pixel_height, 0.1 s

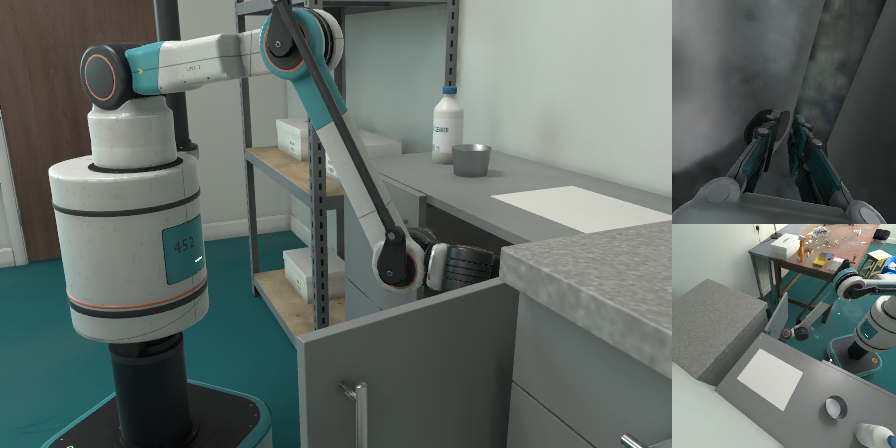R 419 416 924, 89 30 34, 28 -95 11, 20. Camera 443, 0 30 95, 100 2 0

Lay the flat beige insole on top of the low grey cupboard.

R585293025499500501501
